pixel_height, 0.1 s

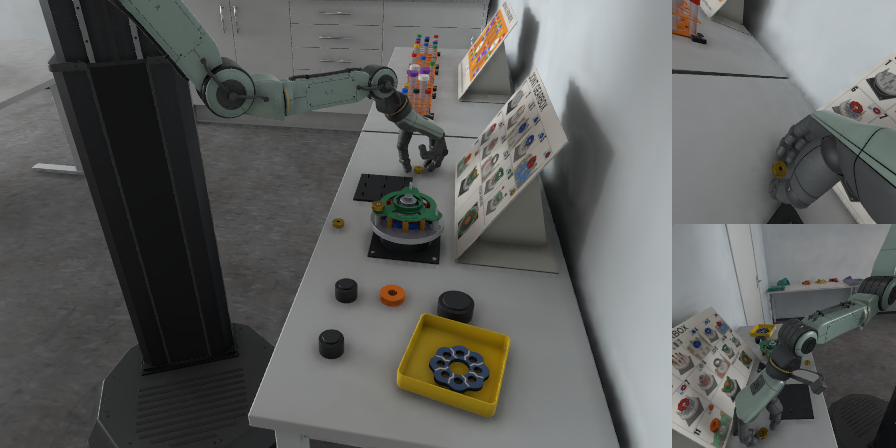R 201 580 1170, 0 100 0, 97 0 25, 36, tips 19 28 149, 31 84 150, 8 84 150, -13 48 79. Base. Camera 603, -1 54 84, 100 2 0

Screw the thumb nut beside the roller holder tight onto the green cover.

R418165020500500500501t500500500i500500500m500500500r500500500 B500500500
